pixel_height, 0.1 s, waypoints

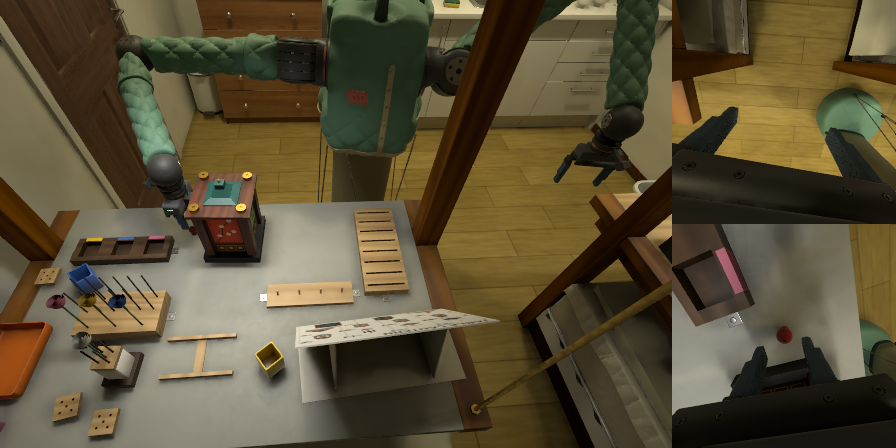R -440 865 706, 0 100 0, 3 0 100, 44. L 774 732 789, 0 100 0, -100 0 10, 110. Base. Camera 937, 3 78 63, 100 -3 0

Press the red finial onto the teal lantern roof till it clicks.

R186218073 L576179205500500500500 B500501500
